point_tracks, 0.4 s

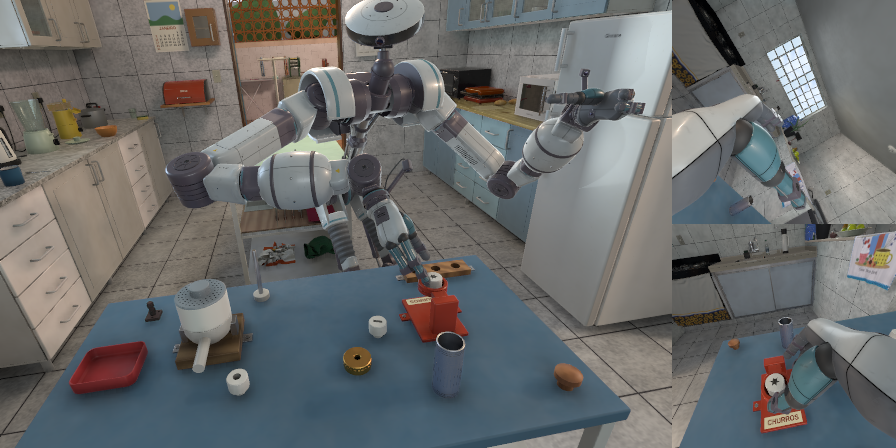R 196 91 818, 62 75 21, -25 45 -86, 55, tips 21 10 156, 25 110 157, 7 60 120. L 537 -268 777, -87 10 -49, -50 -28 82, 119, tips 21 13 152, 30 -130 154, 6 -130 154. Camera 1388, -5 -90 -44
0: (390.2, 223.2, 0.793)
1: (422.3, 254.5, 0.850)
2: (421.0, 272.5, 0.786)
3: (0.021, 0.010, 0.156)
4: (0.025, 0.110, 0.157)
5: (0.007, 0.060, 0.120)
10: (613.0, 101.6, 0.836)
11: (553.4, 98.2, 0.834)
12: (622.8, 98.1, 0.720)
13: (0.021, 0.013, 0.152)
14: (0.030, -0.130, 0.154)
15: (0.006, -0.130, 0.154)

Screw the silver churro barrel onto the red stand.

0: (390.2, 223.2, 0.793)
1: (422.8, 247.6, 0.878)
2: (420.4, 281.2, 0.759)
3: (0.022, -0.013, 0.152)
4: (0.034, 0.130, 0.154)
5: (0.009, 0.128, 0.154)
10: (613.1, 101.6, 0.836)
11: (553.5, 98.2, 0.834)
12: (622.9, 98.2, 0.720)
